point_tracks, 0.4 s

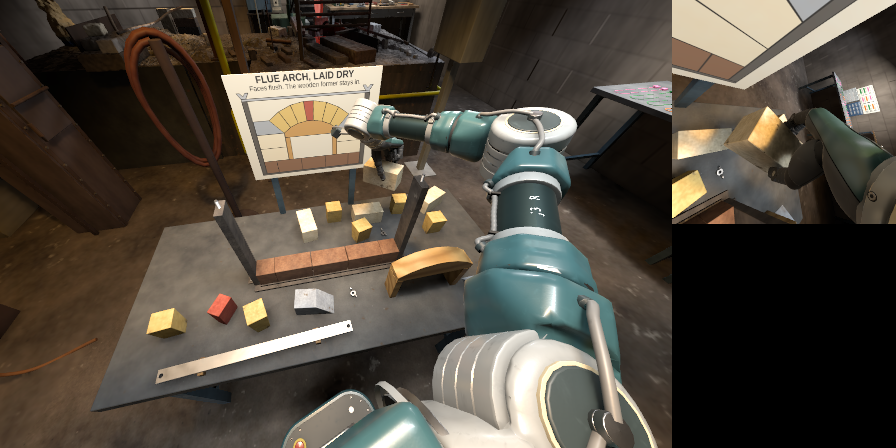R 163 -169 716, 29 75 59, 53 -64 56, 51, tips 15 14 124, 24 79 126, 7 80 125, -10 43 56, -22 42 51. Base. Camera 683, 0 -66 -75
0: (379.5, 132.7, 0.645)
1: (381.5, 175.7, 0.696)
2: (390.4, 164.5, 0.735)
3: (0.015, 0.014, 0.124)
4: (0.024, 0.079, 0.126)
5: (0.007, 0.080, 0.125)
6: (-0.010, 0.043, 0.056)
7: (-0.022, 0.042, 0.051)
base: (0.000, 0.000, 0.000)

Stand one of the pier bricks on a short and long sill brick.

0: (371.9, 136.3, 0.634)
1: (376.3, 178.2, 0.689)
2: (382.9, 168.8, 0.721)
3: (0.018, 0.055, 0.112)
4: (0.022, 0.058, 0.121)
5: (0.006, 0.059, 0.120)
6: (-0.011, 0.044, 0.055)
